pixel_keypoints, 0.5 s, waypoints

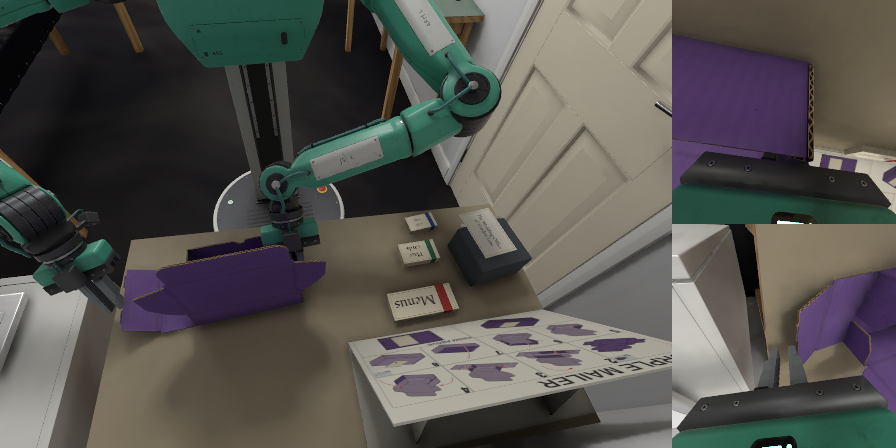R -425 152 633, 28 80 53, 93 -37 6, 13. L -80 115 697, 13 95 28, 97 -18 17, 9. Base. Camera 670, 4 -55 -83

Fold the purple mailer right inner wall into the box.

R248519481282610442300598430 L452506520466584514456588515 B500500500
